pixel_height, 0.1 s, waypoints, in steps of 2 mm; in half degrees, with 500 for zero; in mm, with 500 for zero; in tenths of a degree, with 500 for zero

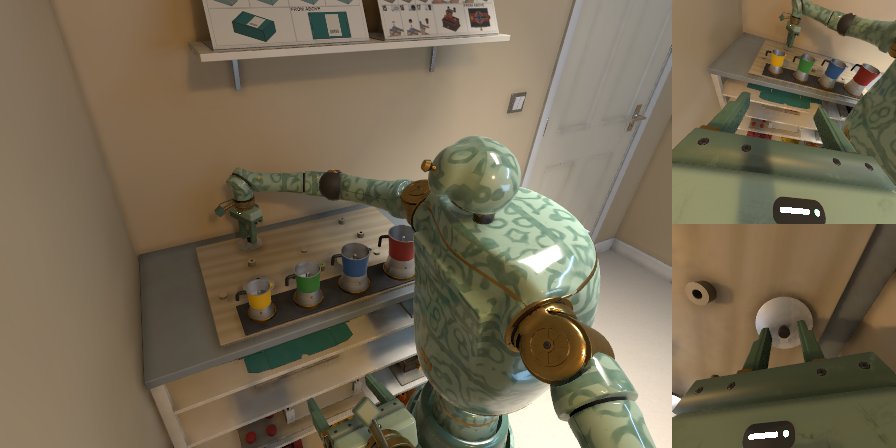R -295 732 1075, 0 100 -1, -79 0 62, 37. L 13 547 363, -40 31 86, 91 -1 42, 90. Base. Camera 1637, 0 53 85, 100 0 0

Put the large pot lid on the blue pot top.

R248237451501498500500 L342394545500500500500 B500500500
